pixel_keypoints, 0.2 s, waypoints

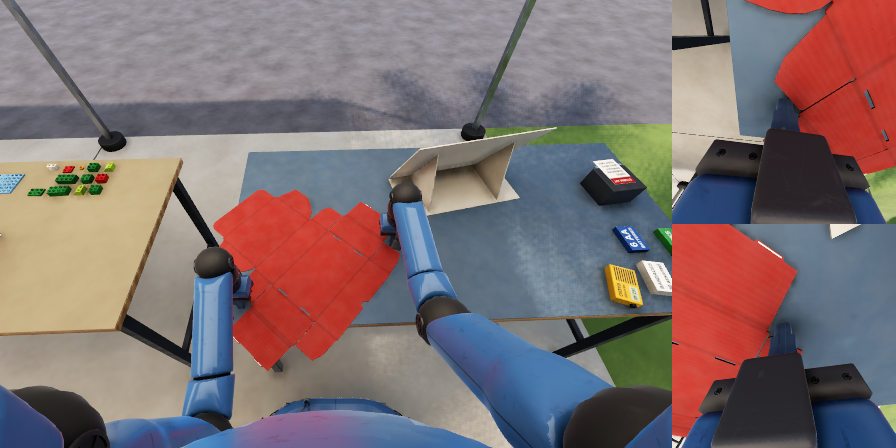R 175 53 941, 1 54 84, 100 -1 0, 0. L -259 214 825, 0 58 82, 100 0 0, 0. Base. Head 0 54. Camera 1585, 0 -59 -81

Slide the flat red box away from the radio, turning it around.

R569510474556543473567543473 L391567530408596527400596527 E501500
